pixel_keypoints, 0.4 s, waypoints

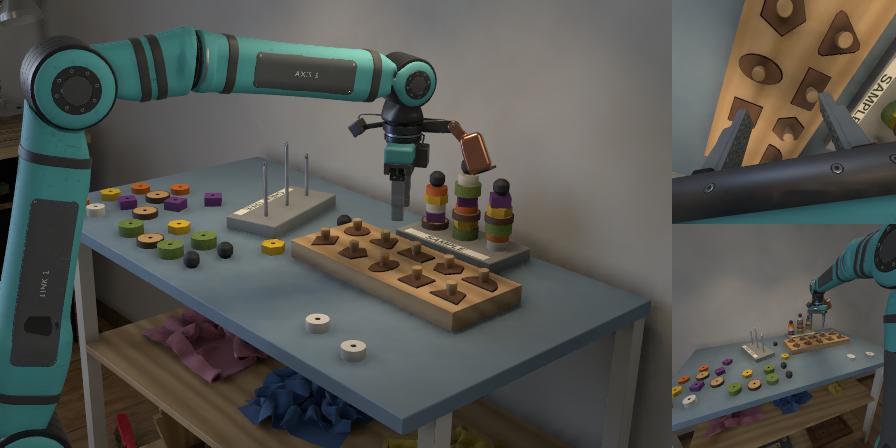R 113 -30 1690, -1 94 35, 21 -34 92, 67. Camera 1512, 1 -94 -34

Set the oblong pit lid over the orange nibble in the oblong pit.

R546368480539483479549457482
